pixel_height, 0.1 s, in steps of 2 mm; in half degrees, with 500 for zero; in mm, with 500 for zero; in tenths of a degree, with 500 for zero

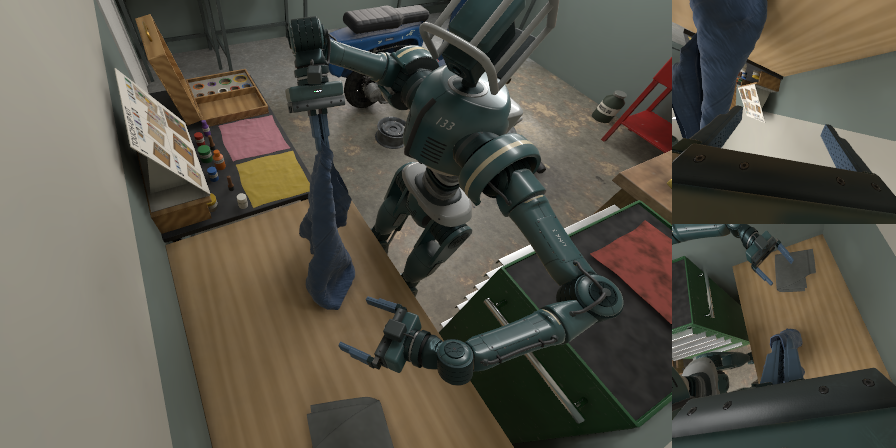R 3 479 563, 19 82 -55, -94 -1 -35, 4. L 98 711 256, -77 43 47, -52 1 -85, 110. Base. Camera 1818, 5 80 59, 100 -7 0

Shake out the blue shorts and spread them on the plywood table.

R325127691496504499502 L358322554 B500500500
